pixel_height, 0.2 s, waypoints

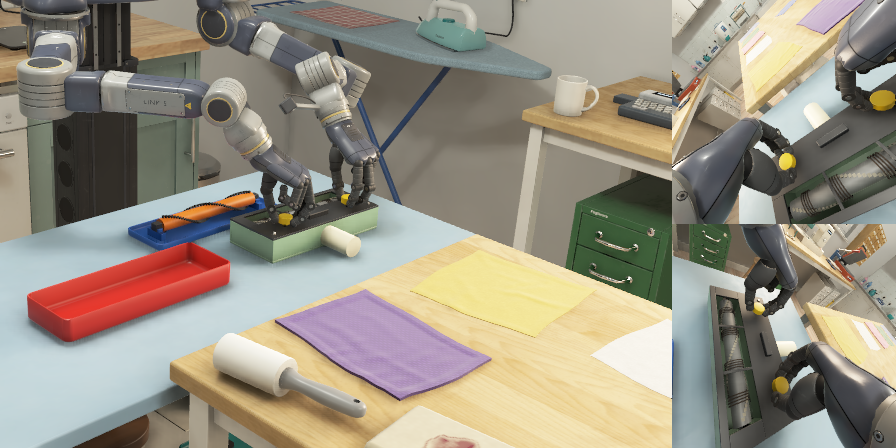R -41 701 1705, 0 100 0, 100 0 5, 18, tips 16 30 124, 24 63 125, 6 62 125, -10 41 57, -22 42 51. L 71 700 1820, 0 100 0, -71 0 70, 18, tips 15 -30 124, 25 -62 126, 6 -63 125, -10 -42 57, -22 -41 52. Base. Camera 768, 3 38 92, 100 -7 0

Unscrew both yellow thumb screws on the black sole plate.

R284215067500458500485t500513496i499494498m500493497r500500500l500500500 L347196067500459500485t501486496i498509497m500507497r500499499l500499499 B500500500
